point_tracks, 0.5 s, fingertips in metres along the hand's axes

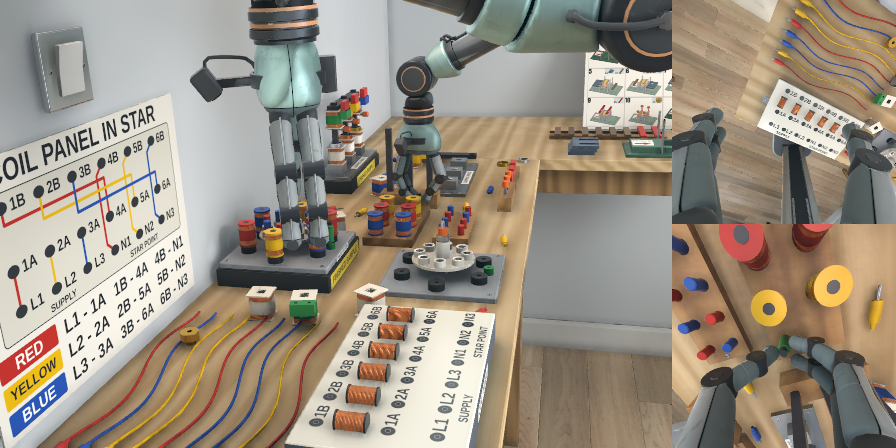R 167 -57 1502, 5 94 32, -85 -12 51, 11, tips 0 -14 144, 12 13 145, -12 15 145. L -35 -18 695, 6 94 32, -13 -31 94, 126, tips 0 75 145, 12 -74 147, -12 -74 147. Base. Camera 1288, -5 -94 -32
0: (417.9, 134.9, 1.463)
1: (426.2, 195.2, 1.494)
2: (412.0, 193.5, 1.509)
3 thumb: (0.000, -0.014, 0.144)
4 index: (0.012, 0.013, 0.145)
5 middle: (-0.012, 0.015, 0.145)
10: (286.7, 71.6, 0.657)
11: (290.8, 182.5, 0.764)
12: (304.0, 229.1, 0.627)
13 thumb: (0.000, 0.075, 0.145)
14 index: (0.012, -0.074, 0.147)
15 middle: (-0.012, -0.074, 0.147)
base: (0.000, 0.000, 0.000)

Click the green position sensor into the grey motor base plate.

0: (418.2, 135.6, 1.463)
1: (425.5, 195.7, 1.495)
2: (413.2, 194.3, 1.509)
3 thumb: (0.000, -0.012, 0.145)
4 index: (0.012, 0.011, 0.147)
5 middle: (-0.012, 0.011, 0.146)
10: (287.1, 71.4, 0.657)
11: (291.1, 182.2, 0.764)
12: (304.5, 228.8, 0.627)
